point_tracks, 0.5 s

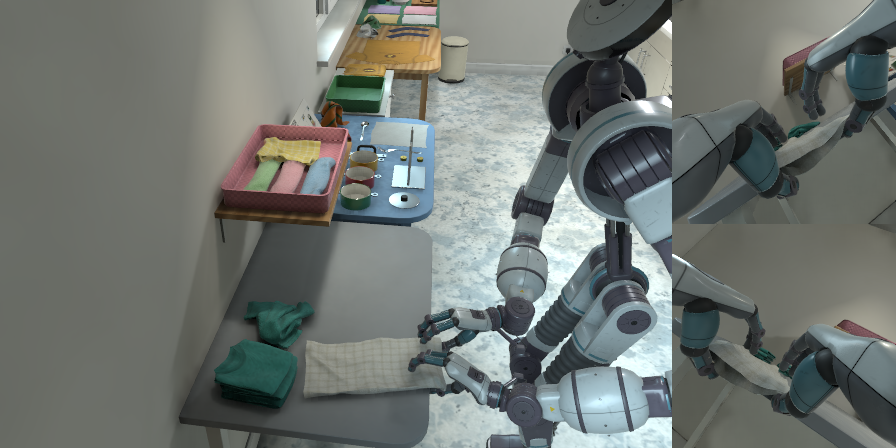R 260 323 1556, -78 57 25, -60 -60 -52, 44, tips 21 26 153, 30 90 154, 6 90 155. L 232 394 1475, -71 33 62, 56 80 22, 66, tips 22 -16 153, 30 -101 154, 6 -104 154. Base. Camera 1892, -1 -83 -56
0: (467.7, 318.3, 1.527)
1: (436.6, 347.4, 1.573)
2: (424.5, 335.8, 1.539)
3: (0.021, 0.026, 0.153)
4: (0.030, 0.090, 0.154)
5: (0.006, 0.090, 0.155)
10: (464.8, 368.0, 1.400)
11: (433.7, 388.3, 1.484)
12: (416.2, 363.5, 1.466)
13: (0.022, -0.016, 0.153)
14: (0.030, -0.101, 0.154)
15: (0.006, -0.104, 0.154)
base: (0.000, 0.000, 0.000)

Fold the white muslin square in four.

0: (467.8, 318.3, 1.527)
1: (436.7, 347.5, 1.573)
2: (424.5, 335.8, 1.539)
10: (471.2, 368.0, 1.397)
11: (438.8, 386.9, 1.480)
12: (423.3, 364.9, 1.463)
13: (0.022, -0.021, 0.153)
14: (0.030, -0.094, 0.154)
15: (0.006, -0.096, 0.154)
